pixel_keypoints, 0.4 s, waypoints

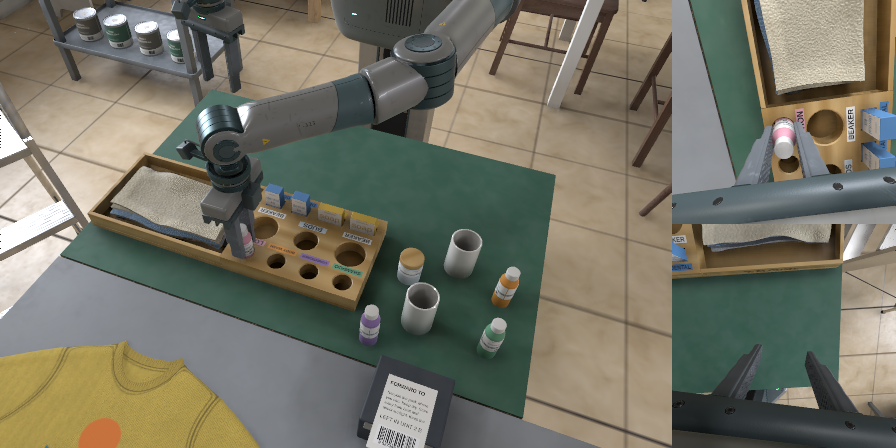R -250 -315 1127, -2 65 76, -84 -42 34, 66. L -173 36 966, -2 65 76, 34 -71 62, 31. Camera 1579, 2 -65 -76

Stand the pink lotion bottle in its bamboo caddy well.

R377207500401293500371274500 L399460499415508503399545494
